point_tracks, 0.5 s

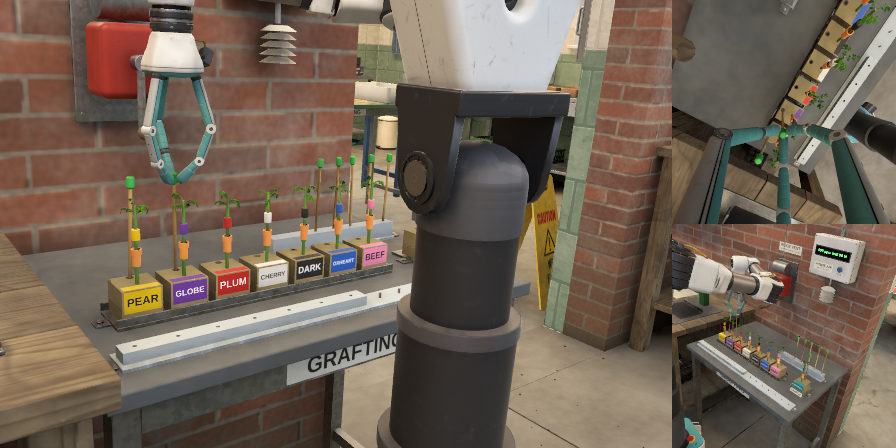R -238 -71 951, -5 96 26, 60 24 -76, 8, tips 0 -12 199, 8 5 199, -9 4 199. Camera 401, 5 -96 -27
0: (171.9, 91.7, 0.920)
1: (169.3, 172.9, 0.962)
2: (177.1, 176.4, 0.940)
3: (0.000, -0.012, 0.199)
4: (0.008, 0.005, 0.199)
5: (-0.009, 0.004, 0.199)

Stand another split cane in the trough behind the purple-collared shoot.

0: (172.0, 95.9, 0.922)
1: (169.3, 176.6, 0.964)
2: (177.2, 180.3, 0.942)
3: (0.000, -0.013, 0.199)
4: (0.009, 0.005, 0.199)
5: (-0.009, 0.005, 0.199)
